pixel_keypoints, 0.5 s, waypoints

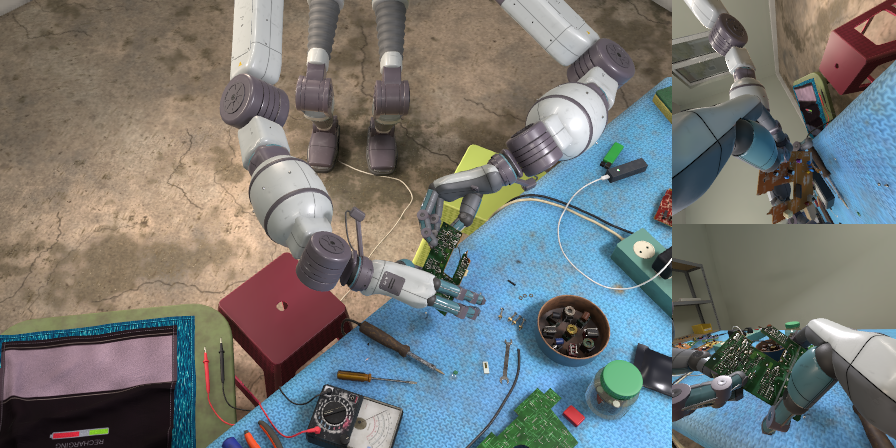R 209 120 1516, 67 14 73, 65 36 -67, 119, tips 21 -15 151, 30 131 153, 6 130 154. L 196 32 1537, -37 91 -19, 89 29 -35, 0, tips 21 -54 151, 30 -63 155, 7 -63 155. Camera 1397, 0 -56 -83

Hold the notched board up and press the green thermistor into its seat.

R570585500t500500499i500500500m500491500 L622438500606524500596521500t503475489i498522490m500511494
